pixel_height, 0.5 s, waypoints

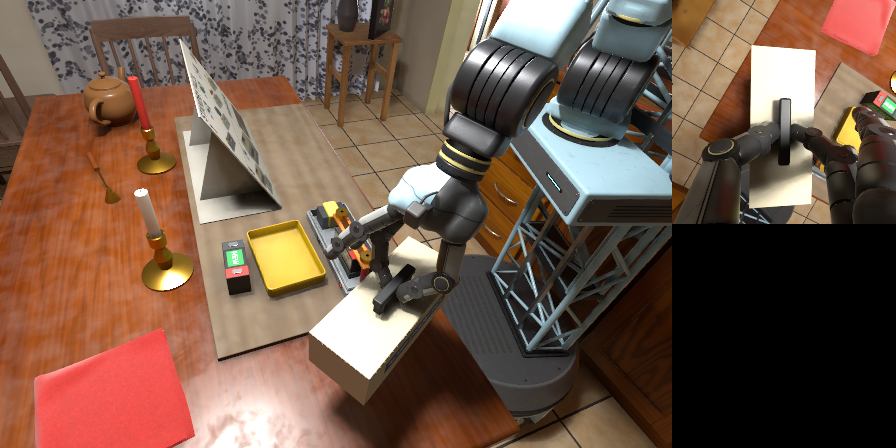R 116 431 350, -27 94 -22, -75 -6 66, 9, tips 0 -17 175, 30 97 176, 0 15 177, -30 96 176. Camera 648, 5 68 73, 100 -7 0

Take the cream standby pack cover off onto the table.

R400336153500544500491t500531483i500500500m500452468r500500500
